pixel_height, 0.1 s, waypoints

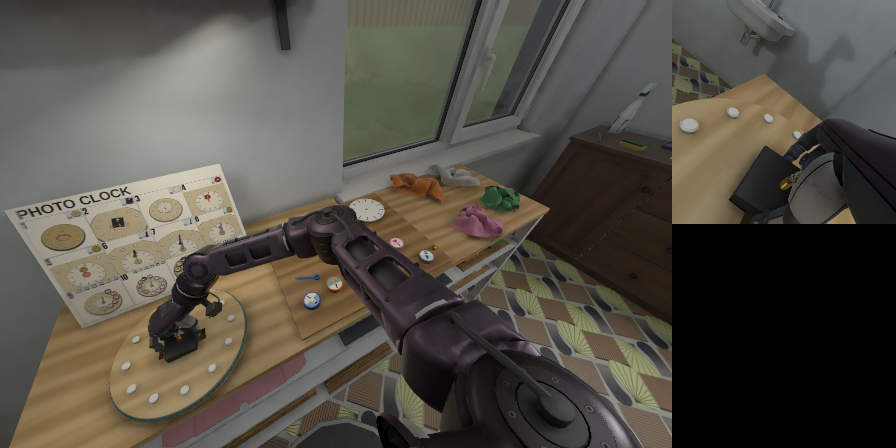R -341 515 189, -6 99 -15, -86 -13 -50, 34, tips 13 7 105, 13 69 105, 5 37 53, -9 35 47, -19 35 42. Base. Camera 557, 0 67 74, 100 0 0

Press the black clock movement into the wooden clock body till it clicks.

R180341038498500491485t502531494i503470492m500500500r501499501l501499501 B501500499
